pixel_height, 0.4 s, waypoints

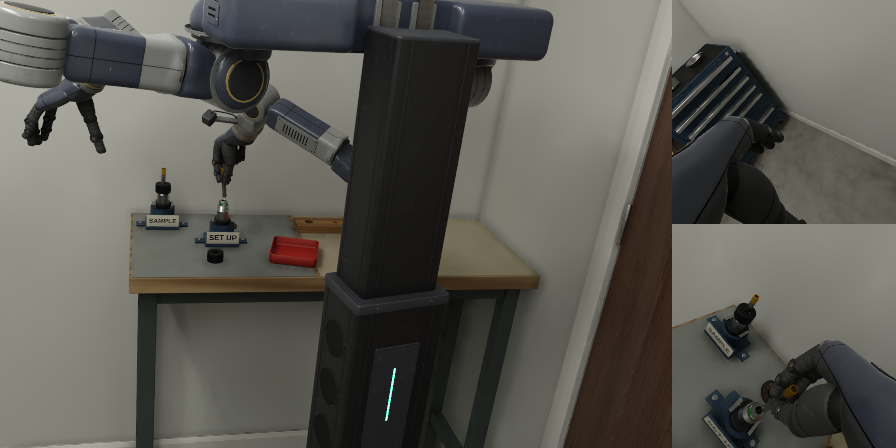R -196 543 1590, 0 100 0, -54 0 84, 0, tips 15 43 124, 24 58 126, 6 50 124, -10 43 56, -22 42 50. L -434 390 1254, 3 99 14, 97 0 -25, 96, tips 15 12 123, 21 -106 124, 4 -106 125, -13 -107 122, -28 -104 102. Base. Camera 704, 4 37 93, 99 -11 0

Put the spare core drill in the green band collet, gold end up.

R225178161501500507501t501507497i498494498m500498499r499499500l501499501 L070140314 B500500500
